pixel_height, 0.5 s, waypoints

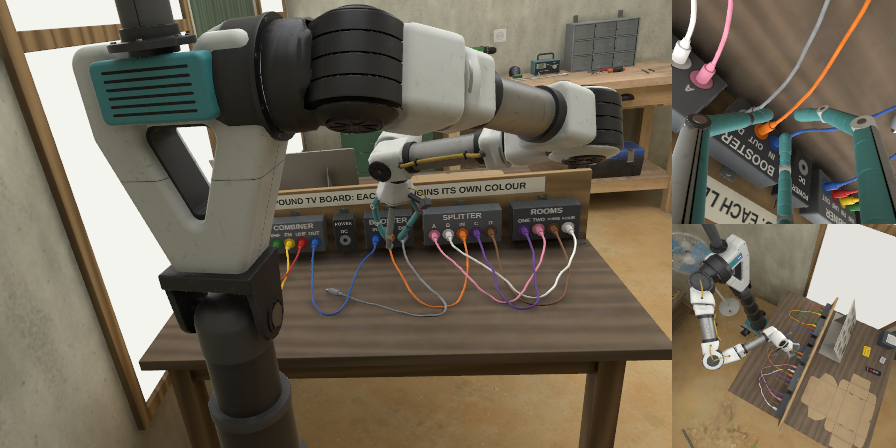R 78 525 1091, -7 92 39, -97 2 -23, 29, tips 0 -22 199, 18 11 199, -16 11 199. Base. Camera 616, -5 40 92, 99 11 0

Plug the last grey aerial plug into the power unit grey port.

R342259090480428501502t500499501i501500500m497500501
